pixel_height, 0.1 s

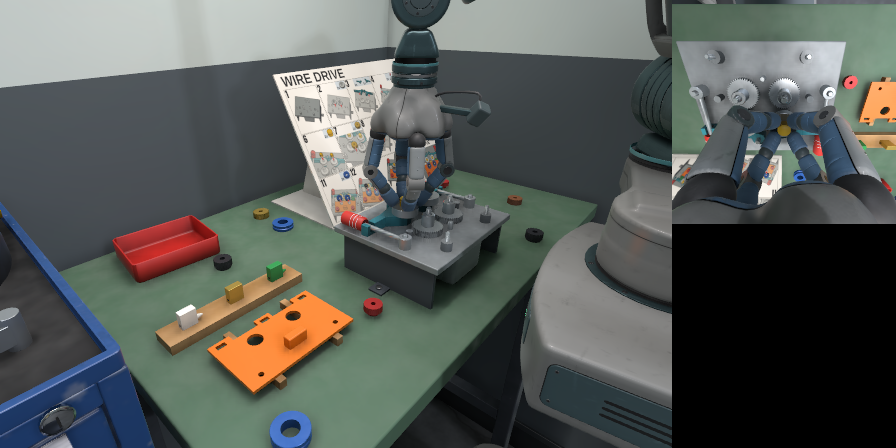R 102 246 574, 0 100 0, -100 0 -3, 20, tips 0 -19 157, 19 0 157, 0 20 157, -19 0 157. Base. Camera 364, -1 45 89, 100 1 0

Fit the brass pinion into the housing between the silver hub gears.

R406189127500500500501t500500500i500500500m500501500r499500500
